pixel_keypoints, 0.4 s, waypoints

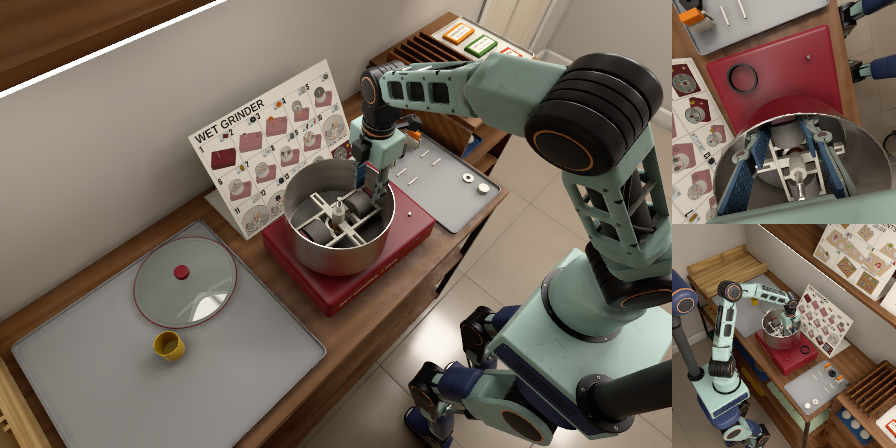R 73 -82 921, -4 54 84, 64 66 -40, 46. Base. Camera 926, 4 -54 -84

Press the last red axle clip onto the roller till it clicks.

R539386500531437491537444511 B500500500
